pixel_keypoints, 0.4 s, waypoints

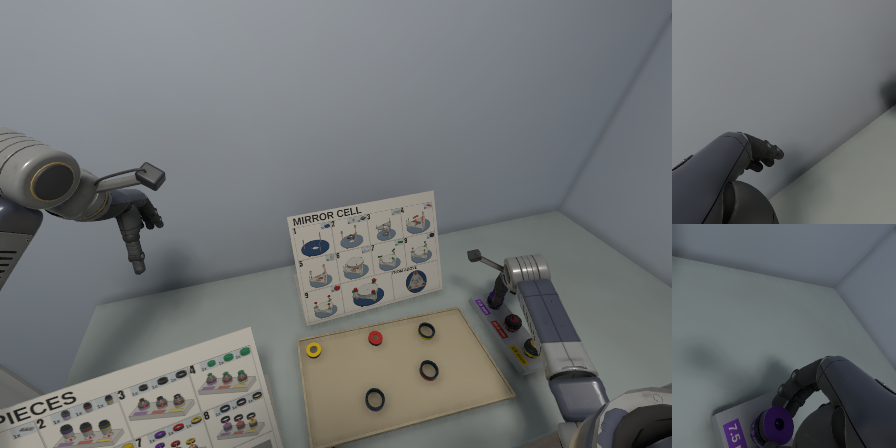R 439 195 798, 0 78 63, 61 -49 62, 29, tips 14 23 124, 24 67 125, 6 67 125, -10 42 56, -22 42 51. L -332 33 519, 0 78 63, 24 61 -76, 96, tips 15 12 123, 21 -106 124, 4 -106 125, -13 -107 122, -28 -104 102. Base. Camera 717, 0 -78 -63

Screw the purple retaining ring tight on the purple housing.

R675560501653606519665605483t505518495i499490498m500493498r500500500l500500500 L281439501304562501320497501 B500500500
